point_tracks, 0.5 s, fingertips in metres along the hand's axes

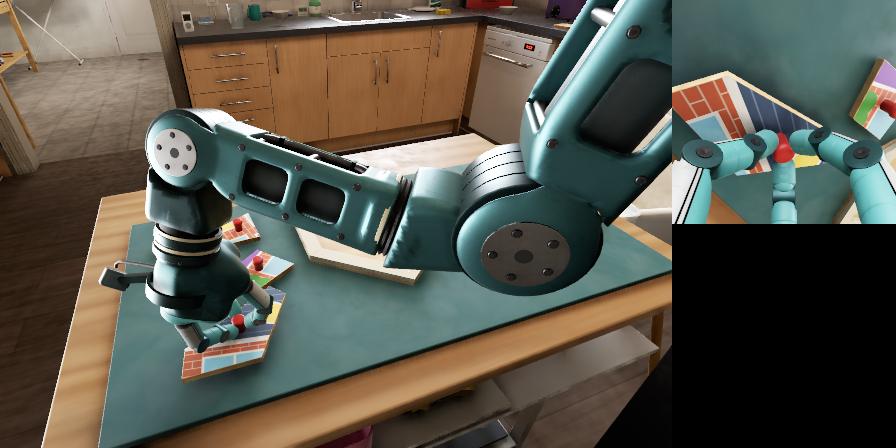R -125 120 488, 13 58 81, 51 -74 45, 13, tips 0 -14 152, 12 7 152, -14 8 152. Base. Camera 436, -1 -82 -58
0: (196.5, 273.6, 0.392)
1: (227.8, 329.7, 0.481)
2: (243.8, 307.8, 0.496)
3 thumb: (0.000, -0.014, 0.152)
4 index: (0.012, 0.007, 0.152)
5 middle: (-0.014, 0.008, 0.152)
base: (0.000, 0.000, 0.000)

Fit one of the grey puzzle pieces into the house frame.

0: (291.9, 234.9, 0.400)
1: (276.0, 280.5, 0.498)
2: (276.9, 265.9, 0.507)
3 thumb: (0.000, -0.004, 0.147)
4 index: (0.001, 0.000, 0.146)
5 middle: (-0.001, 0.000, 0.146)
